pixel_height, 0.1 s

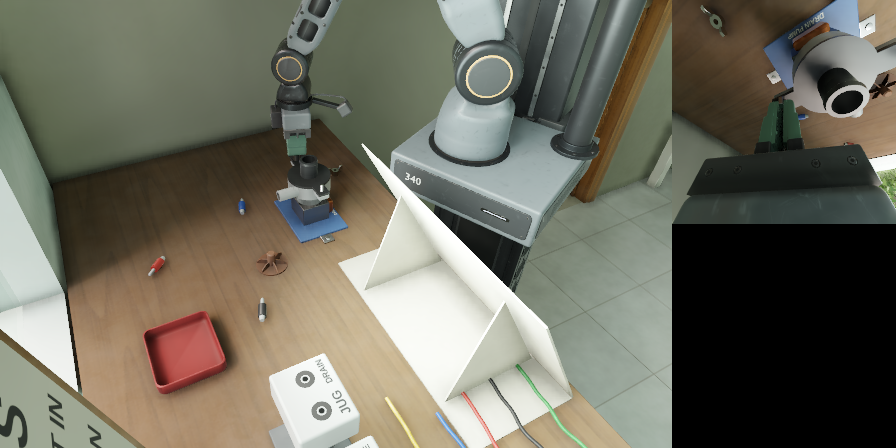R -77 583 909, 0 100 1, 15 1 -99, 4. Base. Camera 722, 1 66 75, 100 -1 0

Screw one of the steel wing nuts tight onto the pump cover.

R296146139500500500496 B500500500
